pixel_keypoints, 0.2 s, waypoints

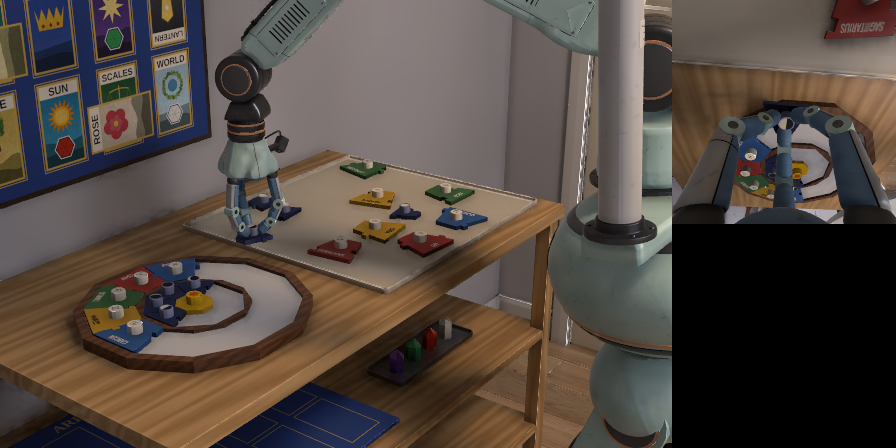R -140 2 1683, 1 93 38, 44 33 -83, 14, tips 0 -13 147, 15 9 146, -13 8 147. Base. Camera 707, -1 -93 -37

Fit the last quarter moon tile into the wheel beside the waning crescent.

R384434444386540442391546449t500508496i489494495m513493493 B500500500
